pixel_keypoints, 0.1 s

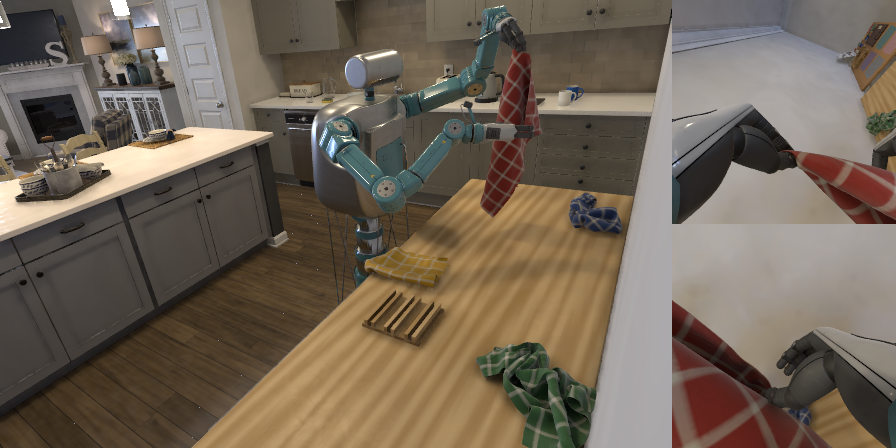R 587 -298 1338, 86 -16 48, 51 32 -80, 32, tips 15 23 125, 21 70 125, 4 70 125. L 558 -534 1302, 35 90 -27, 34 14 93, 0, tips 14 -37 126, 17 -51 126, 3 -48 126. Base. Camera 1616, -11 -90 -43

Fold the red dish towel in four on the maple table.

R659360501679355498691358503t500501499i500500500m500500500 L663193500t503473489i503516494m501508496 B500500500
